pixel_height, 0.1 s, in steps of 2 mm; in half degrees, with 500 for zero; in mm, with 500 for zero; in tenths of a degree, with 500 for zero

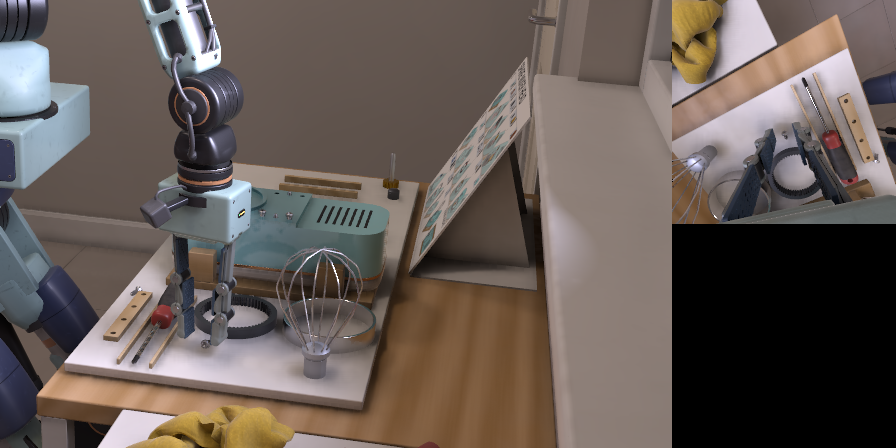R -127 592 1196, 0 100 1, -93 0 36, 32. Base. Camera 1366, 2 35 93, 100 -6 0

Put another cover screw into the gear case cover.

R202321387500506501500 B500500500
